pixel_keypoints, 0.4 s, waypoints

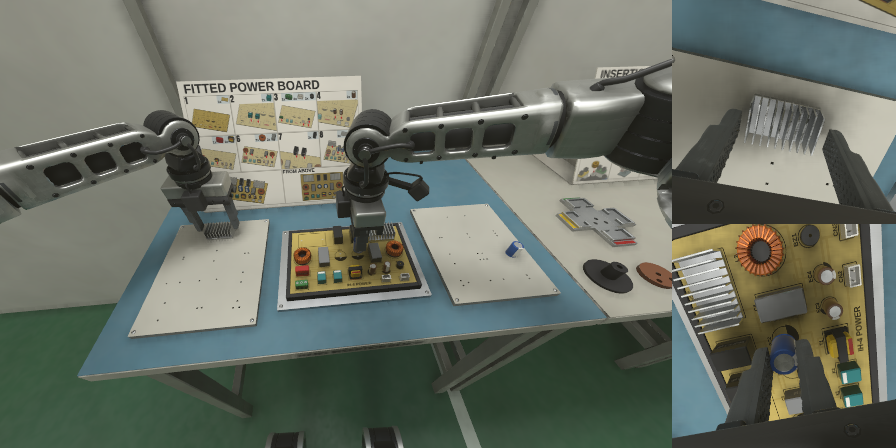R 46 31 475, 0 70 72, 9 71 -70, 20. L -266 -1 541, 0 70 71, 99 -7 7, 68. Base. Head -2 46. Camera 430, 0 -70 -72

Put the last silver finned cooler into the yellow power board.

R526460525521524506523535536 L361440518393502512372505518 B500500500
